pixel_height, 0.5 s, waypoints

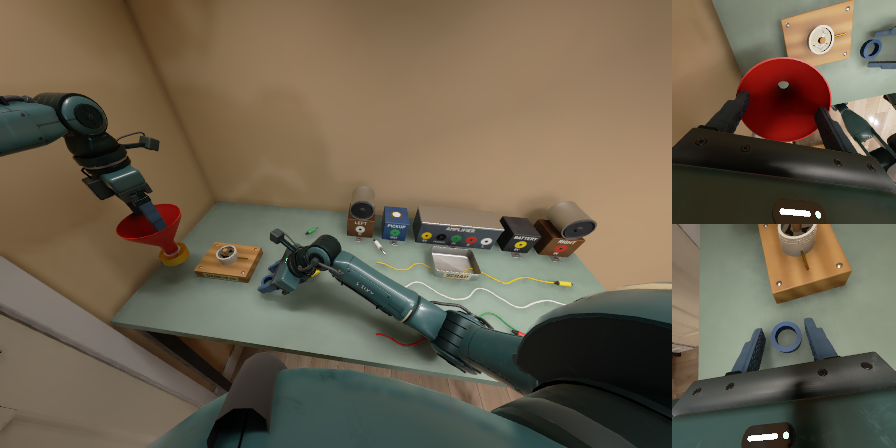R -177 502 342, -73 67 14, 19 0 98, 54. L -408 317 372, 2 100 -1, 83 -2 -56, 90. Base. Head -16 42. Camera 532, 0 67 74, 100 0 0

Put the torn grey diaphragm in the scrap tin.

R250256084500498500500 L148216215500500500506 B500500500 E501500
